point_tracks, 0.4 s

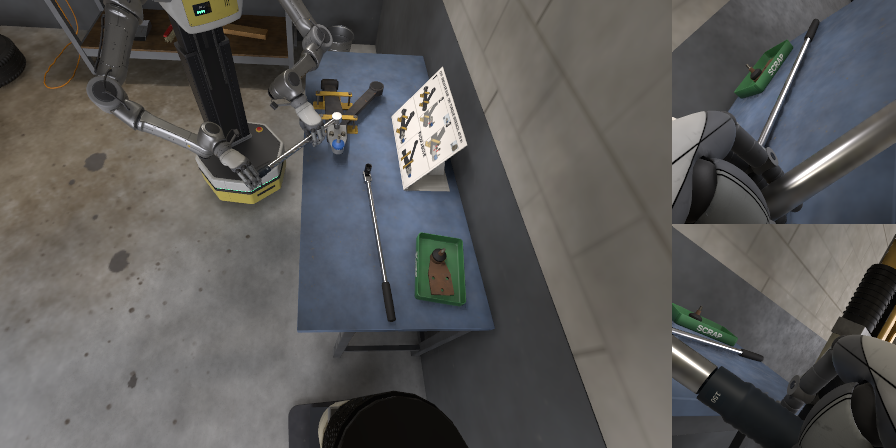R -292 -151 1167, 43 72 55, 55 27 -79, 7, tips 15 31 134, 25 57 136, 6 50 135, -11 55 131. L -88 -327 1263, 11 54 83, -67 -57 46, 7, tips 16 -36 132, 24 -61 135, 6 -57 132, -11 -57 130. Base. Camera 1025, 7 -50 -87
0: (236.0, 154.7, 1.102)
1: (254.3, 181.4, 1.178)
2: (256.8, 182.7, 1.157)
3: (0.015, 0.031, 0.134)
4: (0.025, 0.057, 0.136)
5: (0.006, 0.050, 0.135)
6: (-0.011, 0.055, 0.131)
10: (307.2, 115.9, 1.163)
11: (310.7, 139.2, 1.269)
12: (315.1, 142.2, 1.256)
13: (0.016, -0.036, 0.132)
14: (0.024, -0.061, 0.135)
15: (0.006, -0.057, 0.132)
16: (-0.011, -0.057, 0.130)
base: (0.000, 0.000, 0.000)

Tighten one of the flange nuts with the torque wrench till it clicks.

0: (234.6, 155.6, 1.104)
1: (253.7, 182.5, 1.175)
2: (255.5, 183.3, 1.159)
3: (0.014, 0.034, 0.133)
4: (0.025, 0.056, 0.135)
5: (0.007, 0.051, 0.135)
6: (-0.011, 0.056, 0.131)
10: (289.2, 131.0, 1.129)
11: (290.5, 149.9, 1.243)
12: (296.7, 155.4, 1.231)
13: (0.016, -0.034, 0.134)
14: (0.025, -0.066, 0.135)
15: (0.006, -0.067, 0.135)
16: (-0.011, -0.067, 0.131)
